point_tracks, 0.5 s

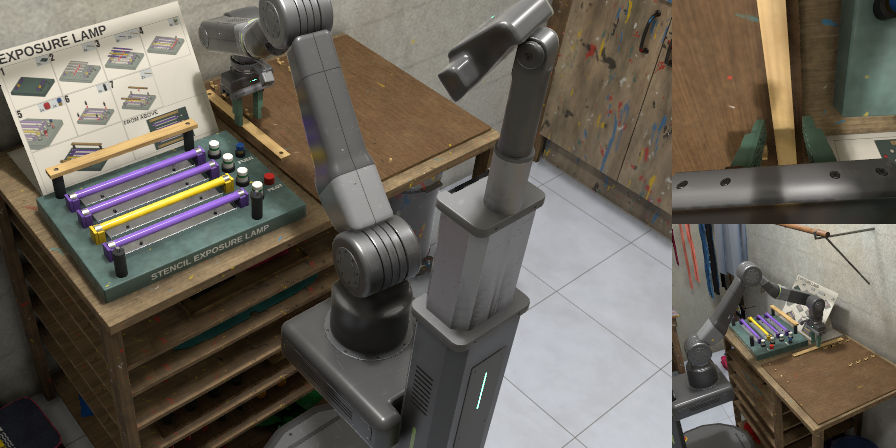R -199 -244 1932, -5 75 65, -78 39 -50, 40. Base. Camera 1135, 5 -76 -65
0: (245.9, 69.0, 1.853)
1: (257.9, 111.1, 1.947)
2: (236.1, 119.6, 1.917)
base: (0.000, 0.000, 0.000)

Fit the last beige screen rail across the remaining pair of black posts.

0: (242.8, 75.0, 1.876)
1: (254.6, 116.3, 1.970)
2: (232.9, 124.7, 1.940)
